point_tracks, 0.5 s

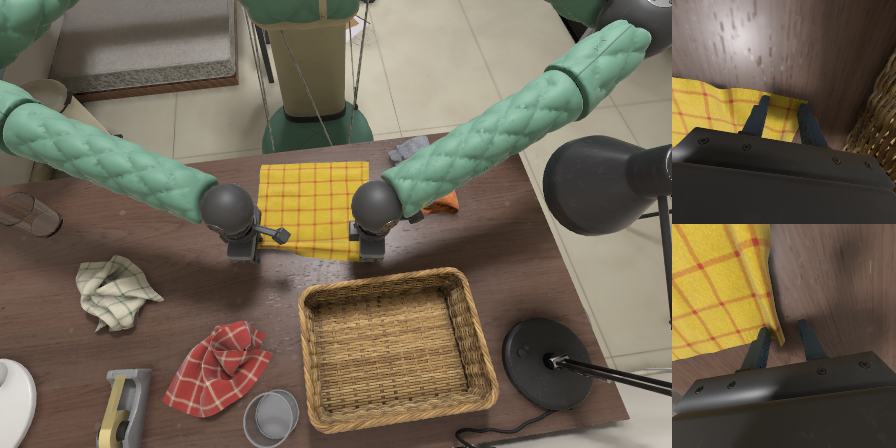R -181 56 769, 2 39 92, -2 92 -39, 40. L 72 52 767, 1 39 92, -3 92 -39, 40. Base. Camera 740, -1 -40 -92
0: (240.8, 227.7, 0.659)
1: (256.6, 235.5, 0.781)
2: (253.6, 260.7, 0.757)
10: (371.5, 225.6, 0.657)
11: (367.1, 258.9, 0.755)
12: (366.8, 233.8, 0.779)
base: (0.000, 0.000, 0.000)

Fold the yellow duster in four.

0: (240.3, 230.7, 0.658)
1: (256.5, 237.4, 0.781)
2: (253.0, 264.4, 0.755)
10: (371.6, 228.5, 0.655)
11: (367.2, 262.3, 0.753)
12: (366.8, 235.3, 0.778)
